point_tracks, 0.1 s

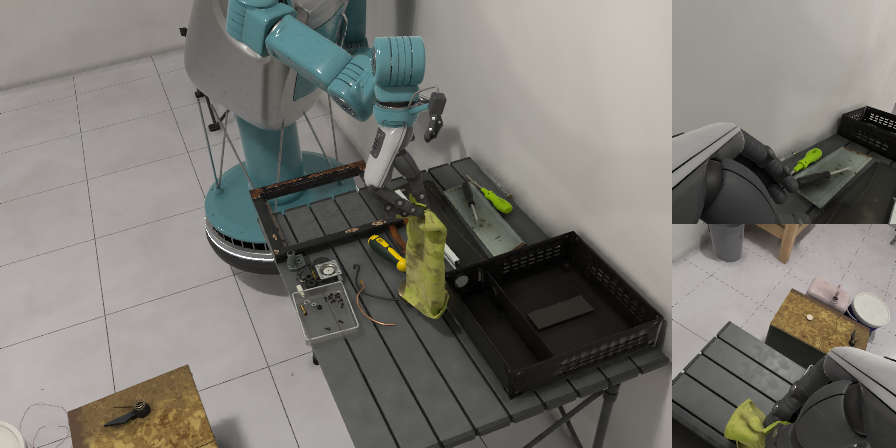R 123 -25 1022, 59 67 44, -78 61 12, 0, tips 11 38 125, 21 49 125, 3 53 128. L 189 -201 1526, -1 97 -23, -98 3 20, 20, tips 15 -29 124, 21 -64 125, 4 -64 125. Camera 906, -10 -78 -62
0: (371.0, 149.3, 0.969)
1: (421.5, 202.3, 1.021)
2: (411.0, 210.4, 1.023)
3: (0.011, 0.038, 0.125)
4: (0.021, 0.049, 0.125)
5: (0.003, 0.053, 0.128)
10: (417.7, 85.0, 1.554)
11: (409.7, 134.6, 1.530)
12: (427.5, 133.6, 1.522)
13: (0.015, -0.029, 0.124)
14: (0.021, -0.064, 0.125)
15: (0.004, -0.064, 0.125)

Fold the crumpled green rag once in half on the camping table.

0: (371.1, 149.4, 0.969)
1: (421.5, 202.3, 1.021)
2: (411.0, 210.5, 1.023)
3: (0.020, 0.079, 0.105)
4: (0.019, 0.026, 0.113)
5: (0.005, 0.037, 0.118)
10: (417.7, 85.1, 1.554)
11: (409.6, 134.7, 1.530)
12: (427.5, 133.6, 1.522)
14: (0.021, -0.065, 0.125)
15: (0.004, -0.065, 0.125)
